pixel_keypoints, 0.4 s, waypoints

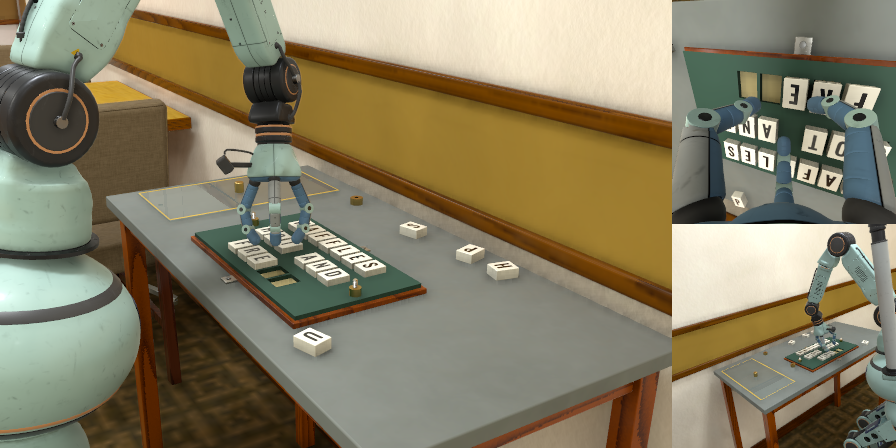R -98 20 1231, 2 100 2, -7 -2 100, 60, tips 0 -38 147, 33 19 147, -33 19 147. Base. Camera 498, 0 -94 -34

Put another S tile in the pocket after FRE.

R479396517447499531481503518t500500500i500500500m499500500 B500500500
